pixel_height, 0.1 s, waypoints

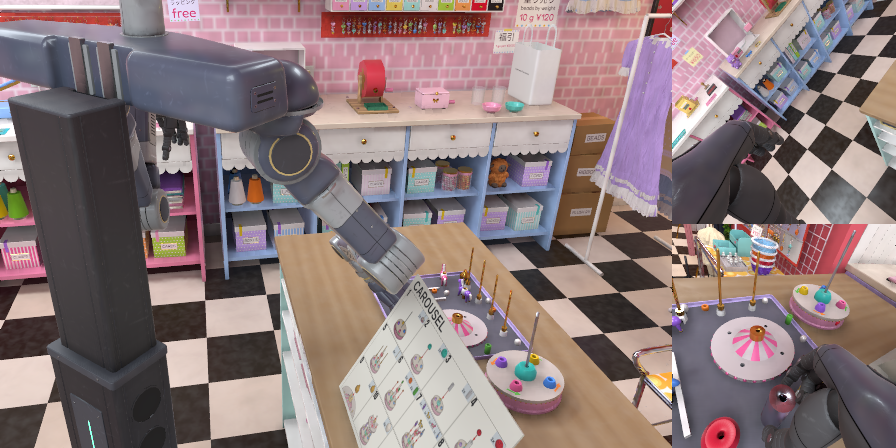R 189 810 1166, 22 93 28, 79 0 -61, 30, tips 15 16 124, 15 78 125, 7 44 74, -10 40 66, -22 39 60. L -395 500 1422, 0 100 -1, -15 -1 -99, 96, tips 15 12 123, 21 -106 124, 4 -106 125, -13 -107 122, -28 -104 102. Base. Camera 858, 1 44 90, 100 -3 0

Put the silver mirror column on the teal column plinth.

R405312049501502500494t500504500i500496500m500500500r500500499l500500500 L174147359500501500500 B500500500
